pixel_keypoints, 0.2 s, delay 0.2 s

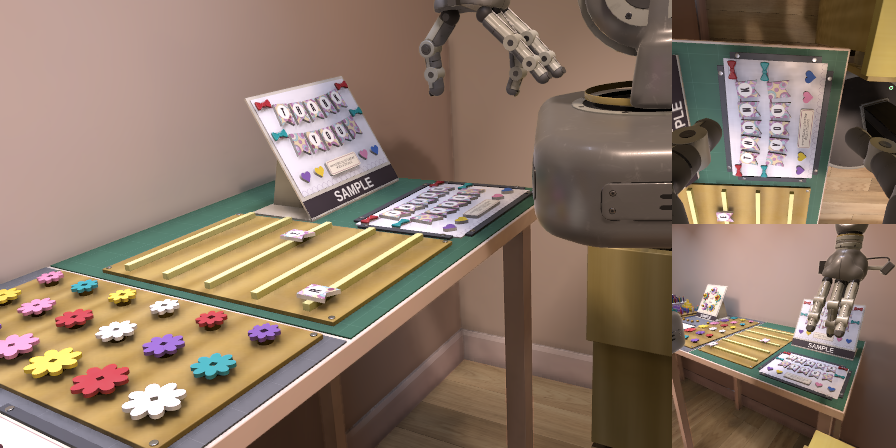R 220 -227 1128, 10 95 30, 81 10 -58, 109, tips 0 -67 176, 30 124 157, 0 65 178, -30 124 157. Camera 321, -9 -95 -30

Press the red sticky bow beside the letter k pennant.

done
